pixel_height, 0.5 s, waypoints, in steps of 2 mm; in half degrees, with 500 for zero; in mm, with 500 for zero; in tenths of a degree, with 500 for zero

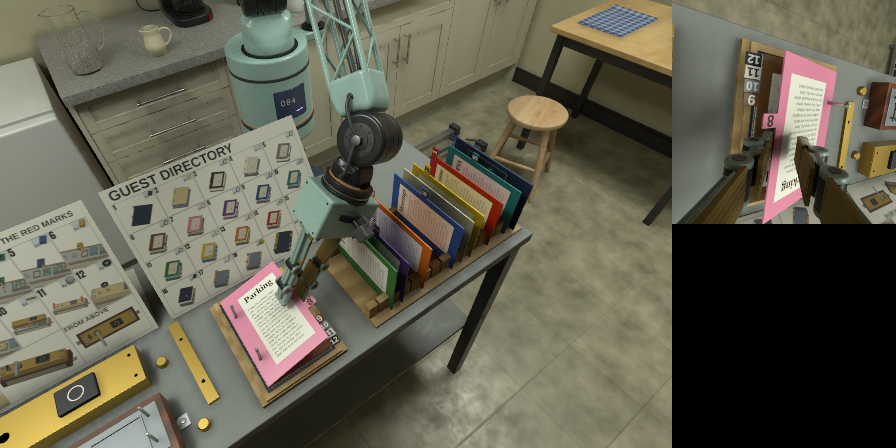R -110 677 432, -45 84 -30, -70 -54 -48, 30. Base. Camera 1618, -3 74 67, 100 4 0

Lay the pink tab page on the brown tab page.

R299291462510500484500
